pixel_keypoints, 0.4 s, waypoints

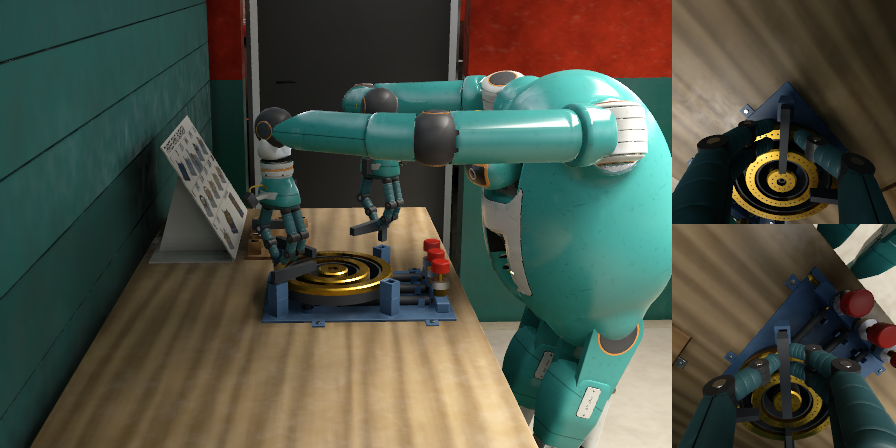R 89 -11 1803, 1 96 27, 72 18 -67, 5, tips 0 -12 144, 12 11 146, -12 11 146. L -101 54 1615, 4 96 27, -72 -16 68, 21, tips 0 20 145, 12 -18 146, -12 -19 146. Base. Camera 628, 0 -96 -28

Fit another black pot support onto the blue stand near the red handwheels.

R539410504537494500544496502t500528484i500477488m500478489 L442448500437539501454545499t500500500i500501500m500500500 B500500500
